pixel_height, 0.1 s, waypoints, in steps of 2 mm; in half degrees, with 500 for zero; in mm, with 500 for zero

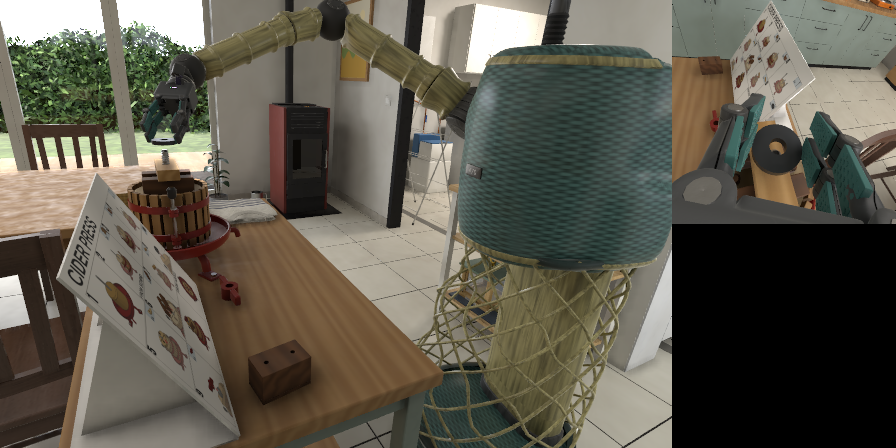R -376 119 865, 2 52 -85, -100 0 -2, 50. Camera 1239, 2 35 94, 100 -4 0

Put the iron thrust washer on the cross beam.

R163141548500500500490
